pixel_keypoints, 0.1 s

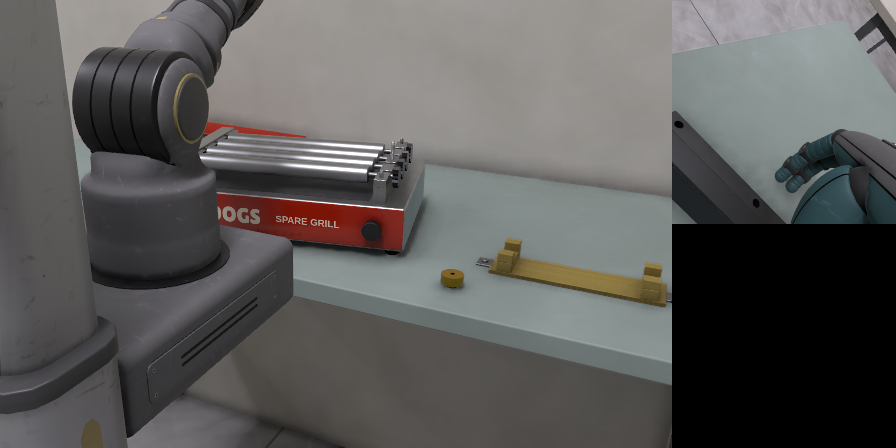R -325 -98 1191, 31 91 27, -92 21 33, 48, tips 13 9 105, 17 69 106, 4 70 105. Base. Camera 398, 1 -93 -36

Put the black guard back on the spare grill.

R288320501331412501299425501t500500500i500500500m500500500 B500500500
